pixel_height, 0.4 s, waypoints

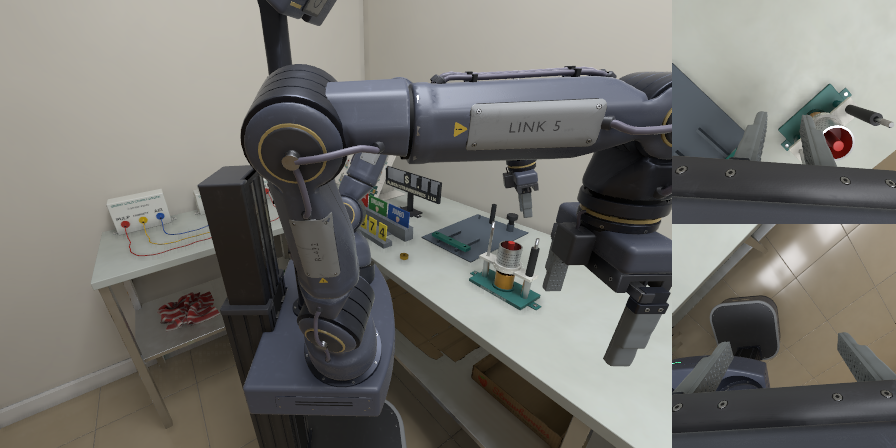R 273 274 290, 0 100 0, -6 0 -100, 110. L 501 375 800, 23 97 -7, -29 0 -96, 34. Base. Camera 588, -3 43 90, 100 6 0

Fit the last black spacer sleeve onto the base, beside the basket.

R581312314500500500500 L510201177500494500500 B500500500
